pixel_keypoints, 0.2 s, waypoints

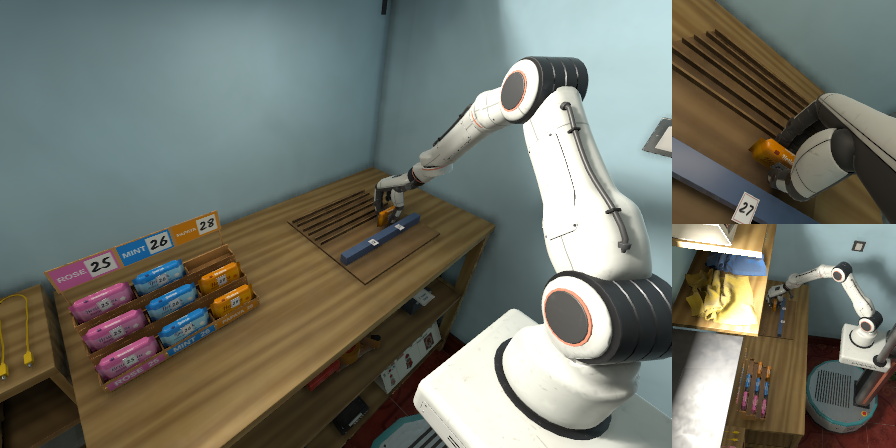R 184 -31 1143, -3 81 59, -67 -45 58, 17, tips 22 39 177, 34 78 178, 9 77 178, -14 58 84, -30 57 76. Base. Camera 1493, 4 -81 -59

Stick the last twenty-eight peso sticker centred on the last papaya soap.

R553445502551490506546486498t500504499i499498499m500498499r500500501l501500500 B500500500
